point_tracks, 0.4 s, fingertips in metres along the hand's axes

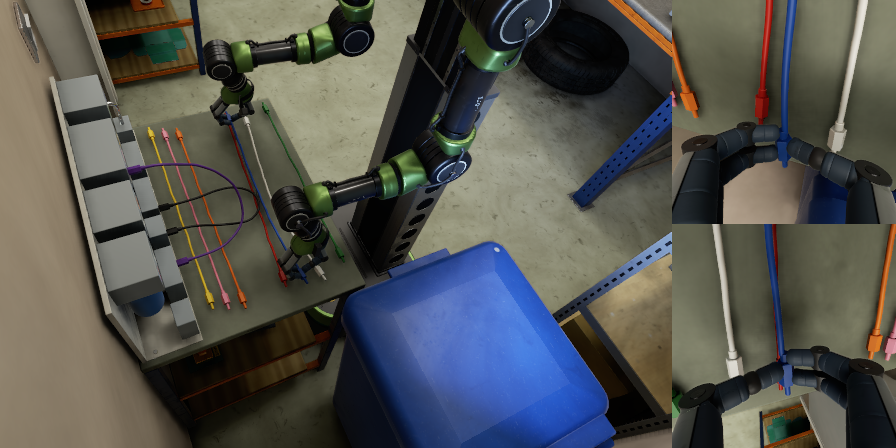R -312 -301 1385, -36 54 76, -84 17 -51, 4, tips 0 -9 126, 12 11 130, -12 13 131. L -89 122 1159, -25 74 63, 84 -16 52, 6, tips 0 11 127, 12 -12 131, -12 -12 131. Base. Camera 1084, 14 -52 -84
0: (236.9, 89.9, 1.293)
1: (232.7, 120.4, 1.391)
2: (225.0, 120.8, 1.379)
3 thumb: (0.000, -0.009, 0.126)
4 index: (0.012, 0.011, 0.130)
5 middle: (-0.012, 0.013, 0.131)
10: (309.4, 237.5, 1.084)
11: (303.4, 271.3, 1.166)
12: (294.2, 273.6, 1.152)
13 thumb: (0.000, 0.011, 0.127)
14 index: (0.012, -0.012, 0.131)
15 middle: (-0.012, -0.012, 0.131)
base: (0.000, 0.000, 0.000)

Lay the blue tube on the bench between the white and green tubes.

0: (264.3, 85.8, 1.327)
1: (260.2, 115.8, 1.427)
2: (254.0, 116.4, 1.418)
3 thumb: (0.000, 0.010, 0.110)
4 index: (0.012, -0.008, 0.117)
5 middle: (-0.012, -0.008, 0.117)
10: (338.5, 228.5, 1.118)
11: (332.1, 261.5, 1.201)
12: (325.3, 263.4, 1.191)
13 thumb: (0.000, -0.001, 0.119)
14 index: (0.012, 0.000, 0.124)
15 middle: (-0.012, 0.002, 0.123)
